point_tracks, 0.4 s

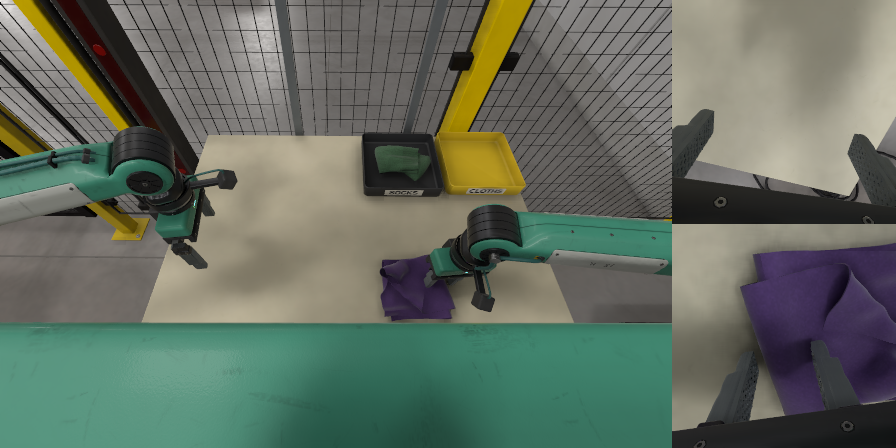R 230 124 621, -8 53 85, -99 6 -13, 44. L -263 24 563, -1 53 85, 11 84 -52, 110. Base. Head 0 58. Camera 1439, 0 -52 -85
0: (465.0, 256.1, 0.520)
1: (452.9, 278.1, 0.626)
2: (425.6, 280.7, 0.617)
10: (174.7, 199.2, 0.461)
11: (198.6, 265.3, 0.529)
12: (207.5, 208.6, 0.597)
base: (0.000, 0.000, 0.000)
head: (0.001, 1.021)

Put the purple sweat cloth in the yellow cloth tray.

0: (461.5, 258.3, 0.531)
1: (450.1, 279.3, 0.637)
2: (423.5, 282.3, 0.628)
10: (174.6, 199.3, 0.461)
11: (198.6, 265.4, 0.529)
12: (207.4, 208.7, 0.597)
